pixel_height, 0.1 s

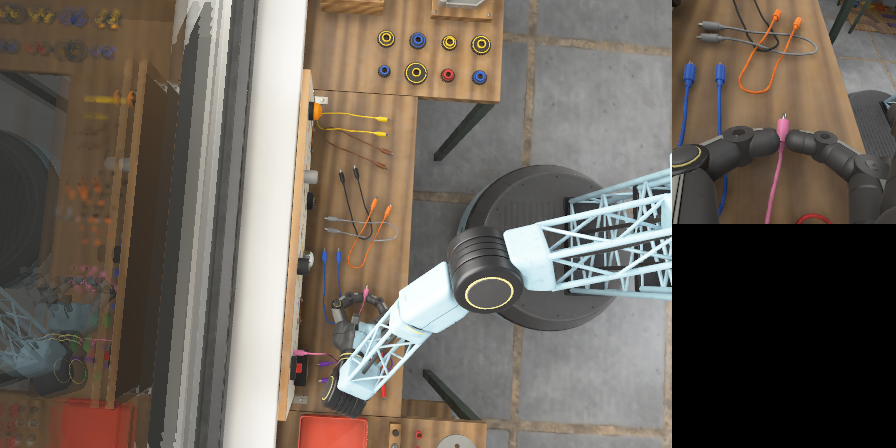R 84 1435 -58, 21 63 75, 98 -12 -17, 4, tips 0 -16 158, 30 107 169, 0 11 162, -30 113 167. Base. Camera 1467, 1 100 9, 100 -1 0

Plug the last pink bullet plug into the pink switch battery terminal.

R365296039500500500496t500510494i500492505m500479486r500492505 B500500500
